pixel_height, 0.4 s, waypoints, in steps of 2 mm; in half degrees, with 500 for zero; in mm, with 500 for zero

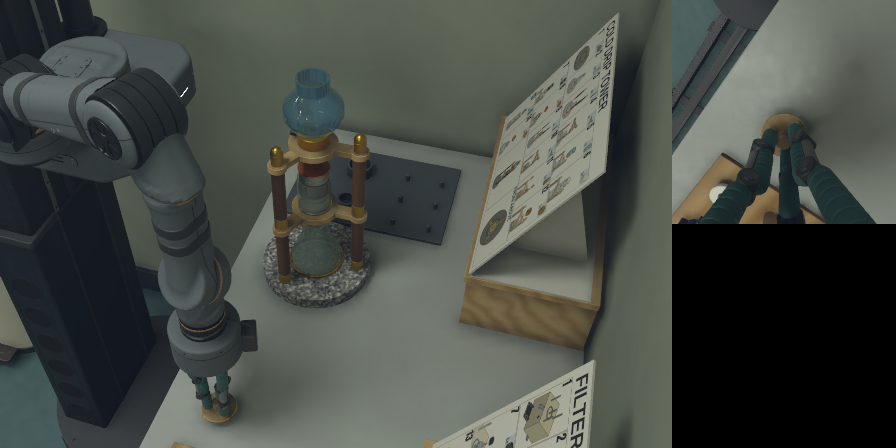R -182 1062 654, -1 100 0, 42 0 91, 17. Camera 1852, 0 72 70, 100 0 0

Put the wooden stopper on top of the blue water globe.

R214384416500500500495
